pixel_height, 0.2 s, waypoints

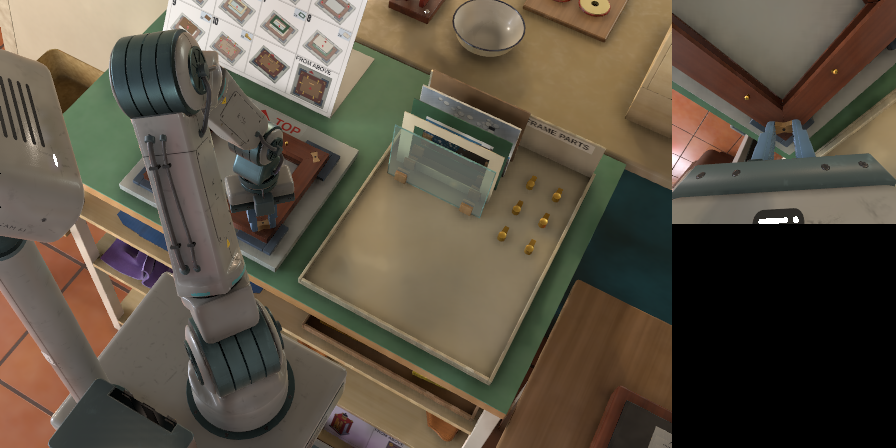R -81 1266 776, 2 100 -8, 97 0 26, 22. Base. Camera 1319, 3 85 52, 100 -4 0

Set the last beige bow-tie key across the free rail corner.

R262221053509500502491 B500500500
